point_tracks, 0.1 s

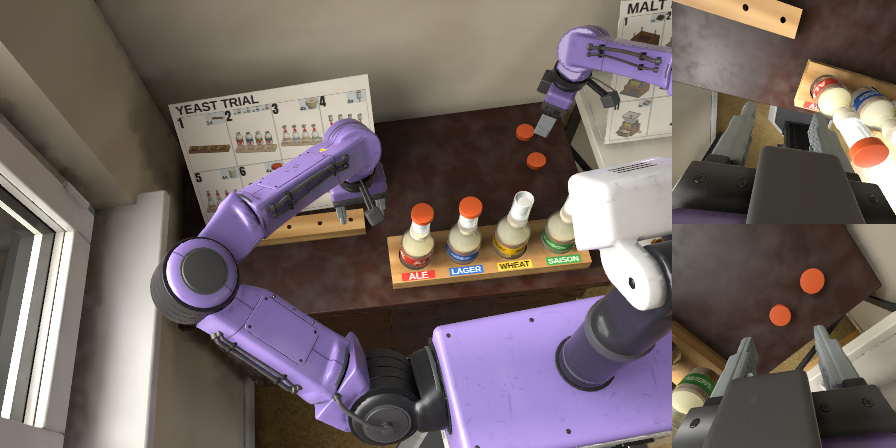R 450 -226 1246, 1 43 90, 47 -80 37, 64. L 47 -23 1100, 11 46 88, 98 -19 -2, 60. Base. Camera 1193, -11 -46 -88
0: (566.8, 79.7, 1.138)
1: (540.6, 131.2, 1.231)
2: (554.0, 102.0, 1.262)
10: (355.2, 176.6, 0.994)
11: (381.3, 206.5, 1.099)
12: (339.2, 214.7, 1.101)
base: (0.000, 0.000, 0.000)

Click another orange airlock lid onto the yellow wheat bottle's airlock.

0: (554.5, 76.7, 1.193)
1: (525.3, 122.6, 1.291)
2: (544.3, 96.8, 1.317)
10: (355.2, 176.5, 0.994)
11: (381.3, 206.4, 1.099)
12: (339.3, 214.6, 1.101)
